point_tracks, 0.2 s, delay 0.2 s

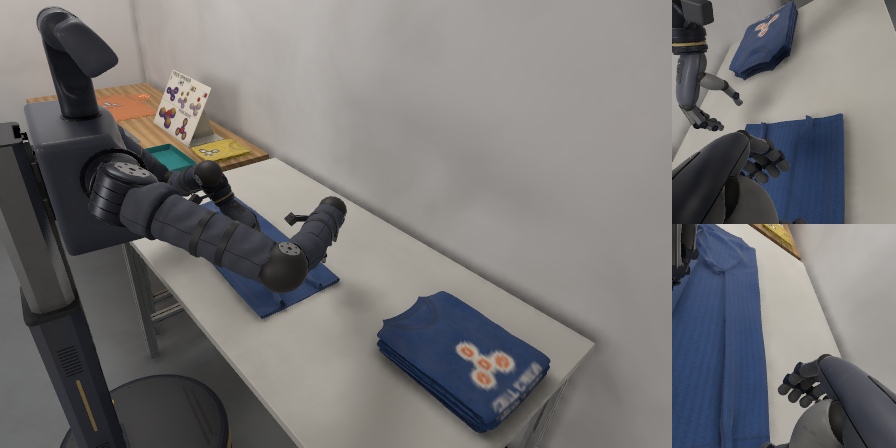R -40 77 1314, 0 84 54, -14 -54 83, 52, tips 15 13 125, 21 81 125, 4 80 126, -12 81 122, -27 83 110. L -273 65 1290, -15 84 52, -95 -26 15, 53, tips 15 -13 124, 21 -80 125, 4 -81 125, -13 -81 122, -28 -83 109. Base. Camera 876, 5 -85 -52
0: (320.4, 214.3, 1.249)
1: (322.6, 257.4, 1.284)
2: (319.6, 242.7, 1.344)
3: (0.015, 0.013, 0.125)
4: (0.021, 0.081, 0.125)
5: (0.004, 0.080, 0.126)
6: (-0.012, 0.081, 0.122)
7: (-0.027, 0.083, 0.110)
10: (239.9, 209.4, 1.228)
11: (226.4, 242.4, 1.296)
12: (250.1, 249.4, 1.285)
13: (0.015, -0.013, 0.124)
14: (0.021, -0.080, 0.125)
15: (0.004, -0.081, 0.125)
16: (-0.013, -0.081, 0.122)
17: (-0.028, -0.083, 0.109)
base: (0.000, 0.000, 0.000)

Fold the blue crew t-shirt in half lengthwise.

0: (321.1, 209.7, 1.247)
1: (325.5, 252.4, 1.285)
2: (317.9, 238.4, 1.341)
4: (0.021, 0.080, 0.125)
5: (0.004, 0.079, 0.126)
10: (246.9, 214.9, 1.190)
11: (237.3, 247.4, 1.268)
12: (257.9, 256.4, 1.242)
13: (0.015, -0.014, 0.124)
14: (0.021, -0.079, 0.125)
15: (0.004, -0.080, 0.125)
16: (-0.013, -0.080, 0.122)
17: (-0.028, -0.082, 0.109)
